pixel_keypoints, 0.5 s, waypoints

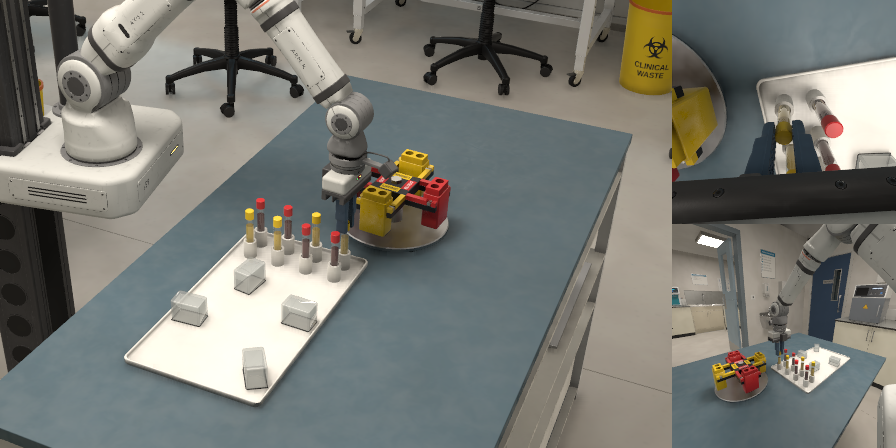R 18 -1 1880, -3 85 52, -47 45 -76, 16. Base. Camera 1093, 3 -85 -53

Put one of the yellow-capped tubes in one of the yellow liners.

R512371483514452483506462485 B500500500
